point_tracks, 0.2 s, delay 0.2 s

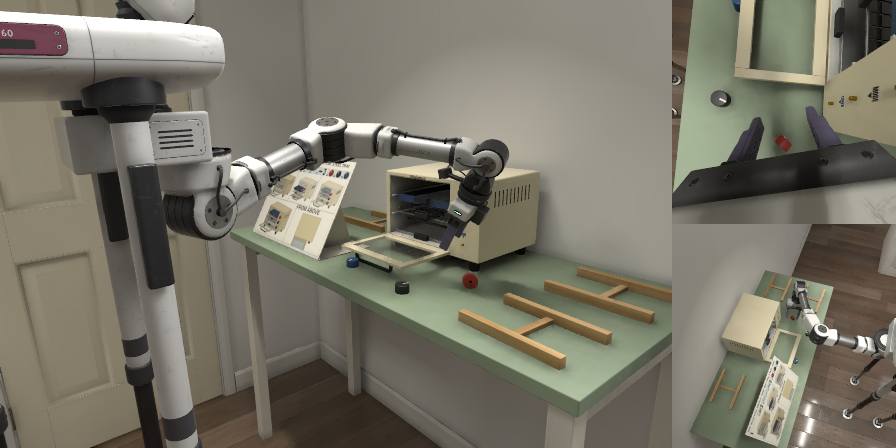R 273 33 1089, -20 75 63, 61 -41 68, 60. Base. Camera 430, -4 -97 -25
0: (470.0, 197.1, 1.013)
1: (443.0, 244.5, 1.061)
2: (457.8, 230.0, 1.116)
base: (0.000, 0.000, 0.000)

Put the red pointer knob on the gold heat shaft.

0: (474.1, 198.0, 1.029)
1: (460.7, 253.0, 1.037)
2: (451.9, 238.3, 1.110)
